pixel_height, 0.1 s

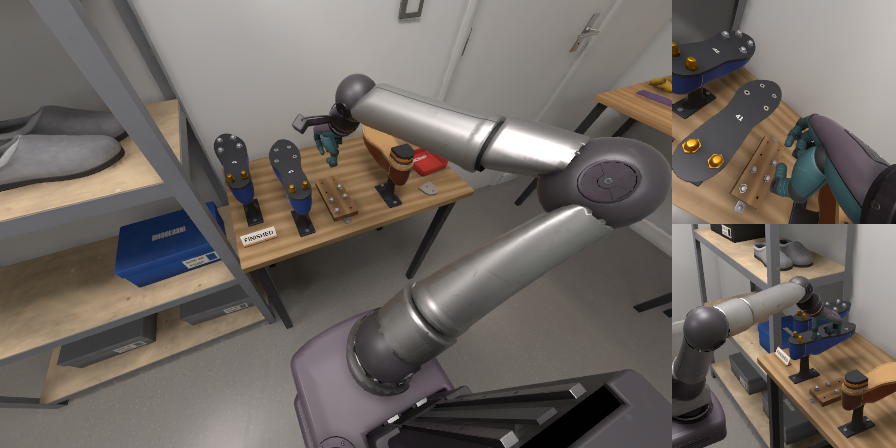R -26 421 541, 0 100 0, -44 0 90, 15, tips 17 26 106, 17 68 108, 6 43 74, -9 39 65, -21 39 59. Base. Camera 627, 0 79 61, 100 0 0

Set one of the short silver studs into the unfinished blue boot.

R331171146501479500501t500500500i499501499m500500500r500501501l500500500 B500500500
